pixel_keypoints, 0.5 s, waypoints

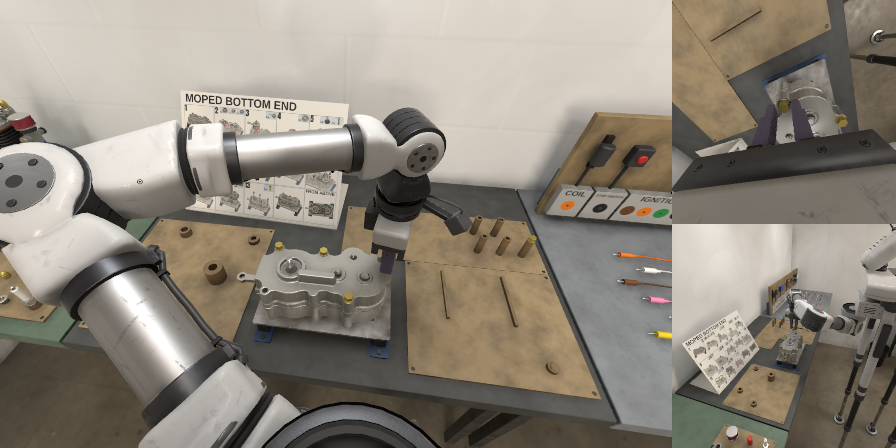R 90 62 523, 1 71 70, -31 67 -67, 21. Base. Camera 1388, 0 -70 -71

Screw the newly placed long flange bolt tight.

R561474500553546486549558515
